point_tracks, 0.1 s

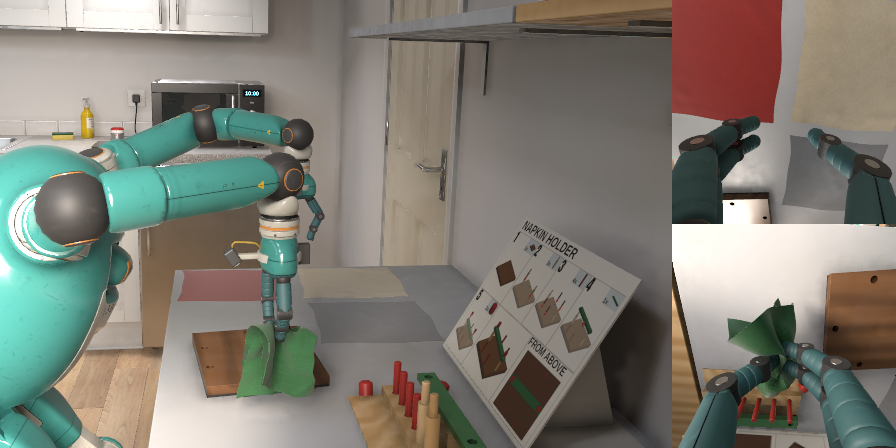R -87 160 1159, -2 98 21, -27 -21 94, 0, tips 0 -12 146, 12 4 146, -12 5 147. L -95 24 1776, -3 97 22, 98 -1 19, 52, tips 0 35 145, 12 -34 146, -12 -34 146. Base. Camera 559, 3 -98 -22
0: (278.4, 251.5, 1.134)
1: (279.2, 329.7, 1.150)
2: (276.6, 325.2, 1.169)
3: (0.000, -0.012, 0.146)
4: (0.012, 0.004, 0.146)
5: (-0.012, 0.005, 0.147)
10: (295.8, 183.0, 1.749)
11: (309.8, 233.2, 1.783)
12: (279.4, 233.6, 1.769)
13: (0.000, 0.035, 0.145)
14: (0.012, -0.034, 0.146)
15: (-0.012, -0.034, 0.146)
base: (0.000, 0.000, 0.000)

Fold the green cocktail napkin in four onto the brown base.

0: (278.3, 251.6, 1.134)
1: (279.0, 329.8, 1.150)
2: (276.5, 325.4, 1.169)
3: (0.000, 0.004, 0.138)
4: (0.012, -0.007, 0.141)
5: (-0.012, -0.007, 0.141)
10: (295.8, 183.0, 1.749)
11: (309.9, 233.2, 1.783)
12: (279.3, 233.6, 1.769)
